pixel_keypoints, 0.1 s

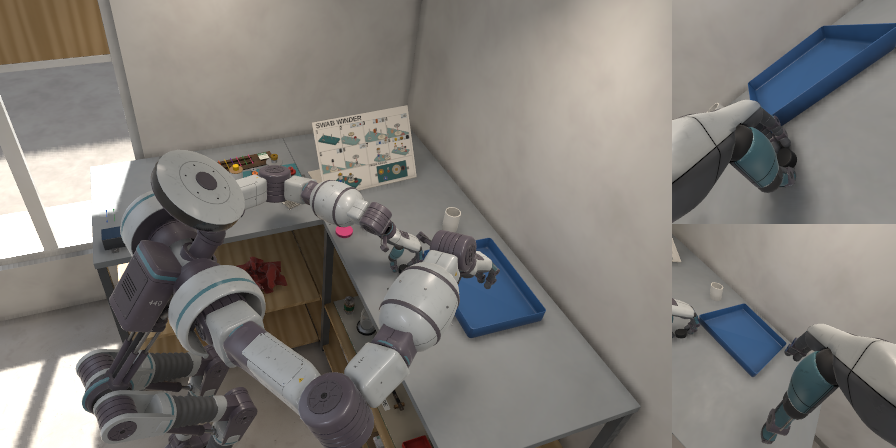R 337 174 1454, -4 75 66, 83 -34 44, 119, tips 21 -14 152, 30 130 154, 6 130 155. L 234 147 1919, -4 75 66, -97 14 -22, 37, tips 22 -30 153, 33 -87 154, 9 -87 154. Base. Camera 1387, 4 -75 -66

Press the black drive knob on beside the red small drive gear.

R636549500t500500500 L571524500559564501573560499t500495500i500504500m500505500 B500500500
